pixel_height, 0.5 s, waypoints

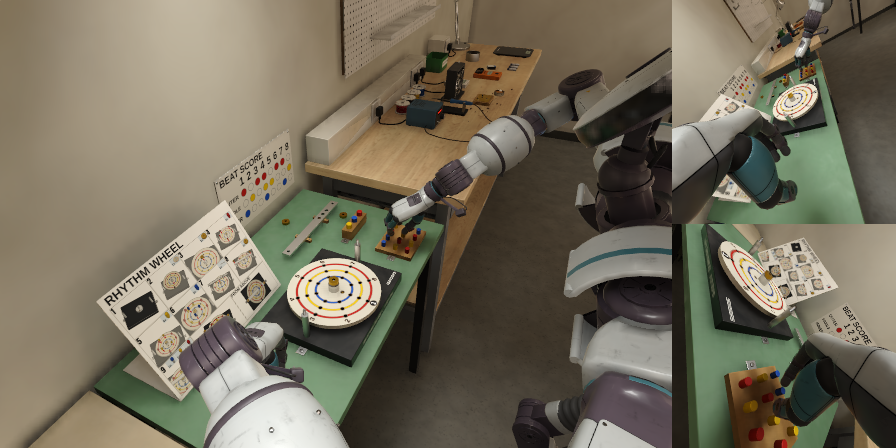R 169 861 1116, -18 93 31, -97 -10 -24, 11, tips 21 35 153, 23 80 155, 8 54 93. L -145 708 482, -1 100 0, -5 0 -100, 42, tips 22 -27 153, 34 -89 154, 9 -89 154. Base. Camera 923, -2 60 80, 100 4 0

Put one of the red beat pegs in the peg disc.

R399236038500500500499t500500500i500500500m501500500 L270378215t500500500i500500500m500499500 B500500500
